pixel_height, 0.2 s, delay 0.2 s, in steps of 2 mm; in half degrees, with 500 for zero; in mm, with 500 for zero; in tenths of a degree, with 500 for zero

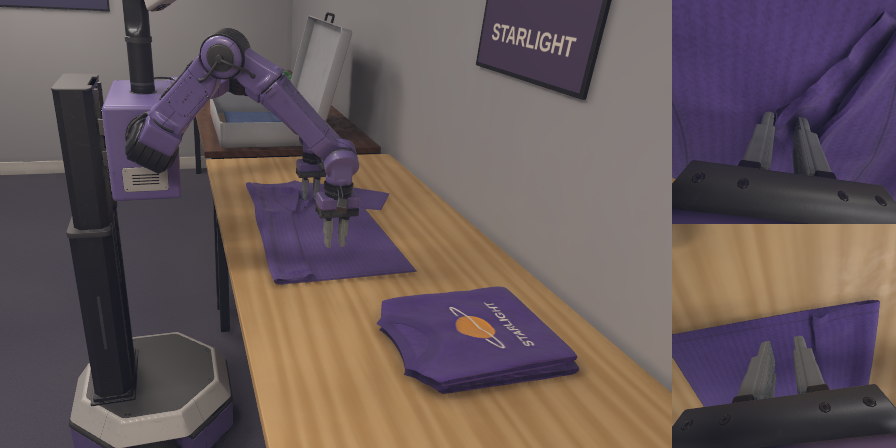R 33 591 1172, 0 100 0, -96 0 -28, 25. L -45 676 1668, 0 100 0, -96 0 -28, 25. Base. Camera 1494, 3 42 91, 100 -6 0

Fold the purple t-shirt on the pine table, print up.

L308195408500500500496 B500500500
